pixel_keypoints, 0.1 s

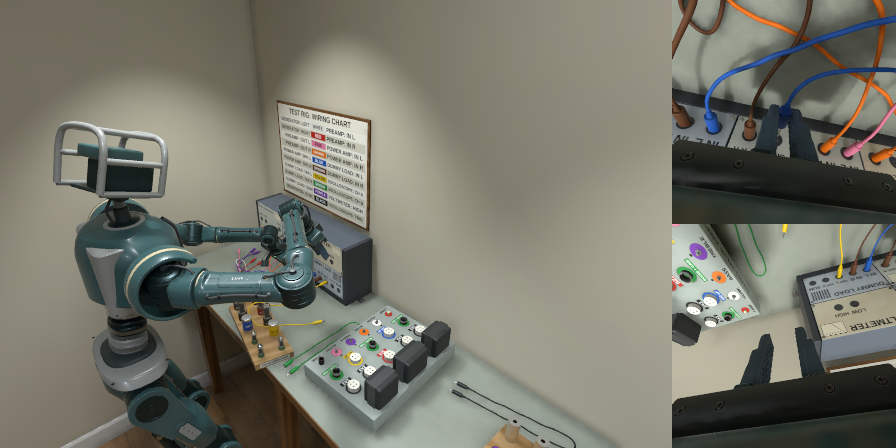R -46 94 1314, 40 63 66, -64 -33 70, 28. L -190 190 1696, 32 71 63, -65 -32 69, 13. Base. Camera 1779, -2 -90 -44

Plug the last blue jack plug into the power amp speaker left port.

R468507500 L444537503454564500457567506 B500500500
